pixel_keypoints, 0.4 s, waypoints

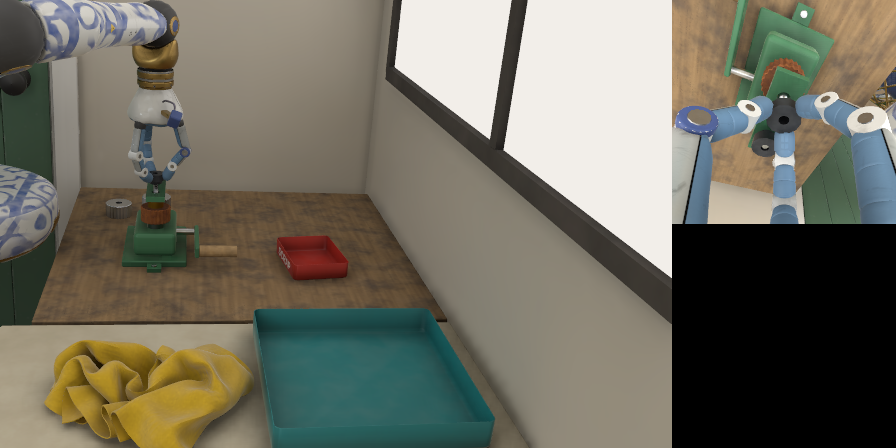R -312 -90 1395, -8 93 35, -100 -6 -5, 22, tips 0 -19 146, 17 9 146, -16 10 146. Base. Camera 586, 8 -93 -35

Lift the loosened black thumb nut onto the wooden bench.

R325293537329394530319390542t500513494i484491491m516489491 B500500500
